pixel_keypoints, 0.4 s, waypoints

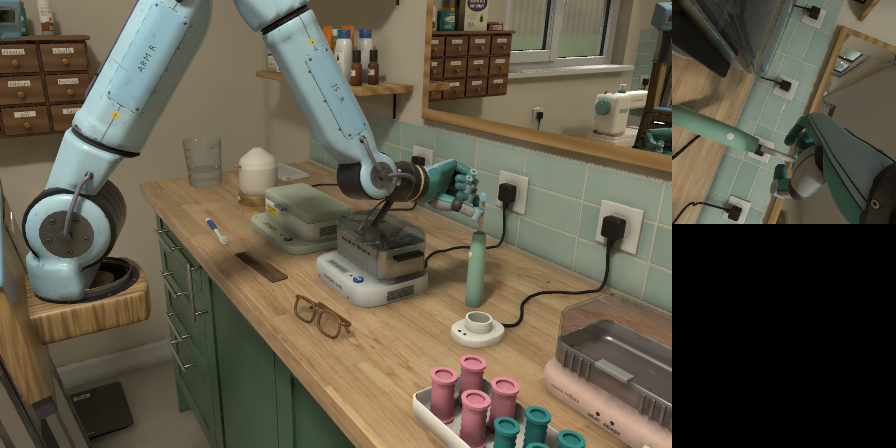R 255 -25 959, 93 37 -4, 19 -37 91, 18, tips 16 23 106, 17 69 107, 6 43 71, -10 41 61, -22 40 56. Camera 483, 0 -94 -34

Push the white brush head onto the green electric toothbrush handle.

R555415499619460497619448502t501501500i500501500m500501504r500499504l500500502
